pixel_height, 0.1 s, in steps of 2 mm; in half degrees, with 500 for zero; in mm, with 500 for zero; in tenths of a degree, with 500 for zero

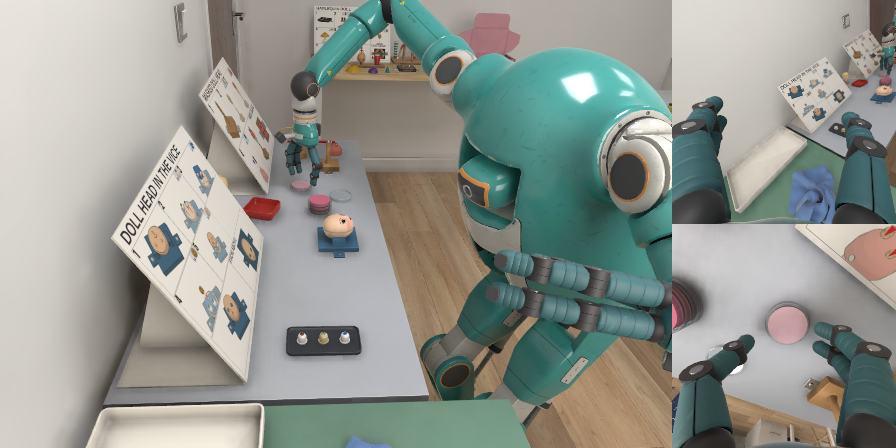R -66 552 1220, -1 100 1, -61 -1 79, 66, tips 0 -42 146, 12 41 147, -12 41 146. L 165 228 329, -84 7 54, 51 41 75, 126, tips 0 75 145, 12 -74 147, -12 -74 147. Base. Camera 1346, 2 50 87, 100 -3 0

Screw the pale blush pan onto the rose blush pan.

R301176392500500501501t500500500i500501500m500500500 L530270559 B500500500
